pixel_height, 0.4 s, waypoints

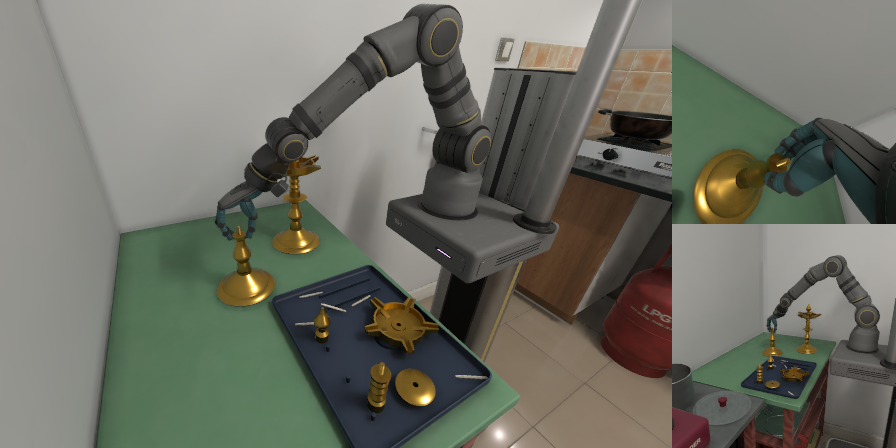R -188 323 540, 1 100 0, -100 1 -7, 23, tips 13 20 104, 18 56 105, 3 56 106. Base. Camera 467, 2 48 88, 100 -4 0

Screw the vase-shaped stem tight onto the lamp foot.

R238232144501596501486t501507498i500496499m501496499 B500500500
